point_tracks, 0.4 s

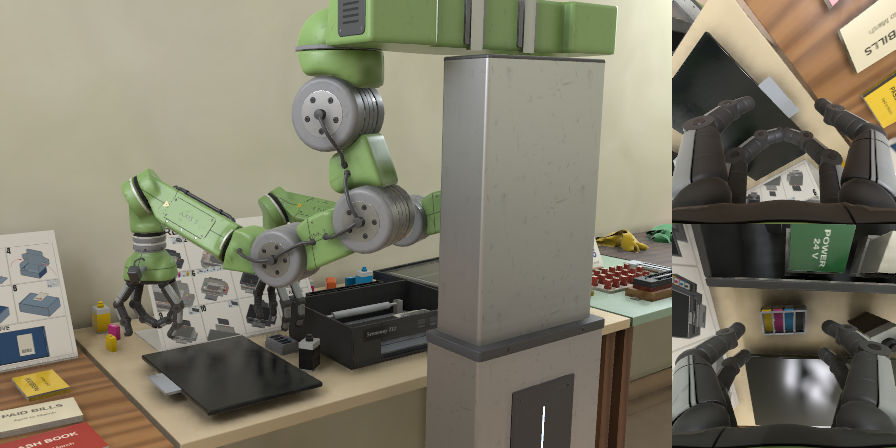R -129 212 1637, -1 99 17, 61 14 -78, 85, tips 18 -51 146, 18 50 147, -18 51 147, -18 -51 147. L -342 194 1354, 0 99 17, -99 -2 13, 66, tips 18 41 146, 18 -41 146, -18 -5 139, -18 5 139. Base. Camera 567, 0 -99 -17
0: (277.5, 264.9, 1.617)
1: (265.6, 311.2, 1.678)
2: (291.0, 322.3, 1.596)
3: (0.018, -0.051, 0.146)
4: (0.018, 0.050, 0.147)
5: (-0.018, 0.051, 0.147)
6: (-0.018, -0.051, 0.147)
10: (149.7, 263.9, 1.334)
11: (130.7, 325.5, 1.360)
12: (174.8, 327.2, 1.349)
13: (0.018, 0.041, 0.146)
14: (0.018, -0.041, 0.146)
15: (-0.018, -0.005, 0.139)
16: (-0.018, 0.005, 0.139)
base: (0.000, 0.000, 0.000)

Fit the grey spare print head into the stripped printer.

0: (278.9, 276.8, 1.623)
1: (266.7, 322.3, 1.685)
2: (292.7, 334.0, 1.604)
4: (0.018, 0.051, 0.147)
10: (149.8, 263.9, 1.334)
11: (130.8, 325.5, 1.360)
12: (174.9, 327.3, 1.349)
13: (0.019, 0.041, 0.146)
14: (0.018, -0.041, 0.147)
15: (-0.018, 0.015, 0.126)
16: (-0.018, -0.015, 0.126)
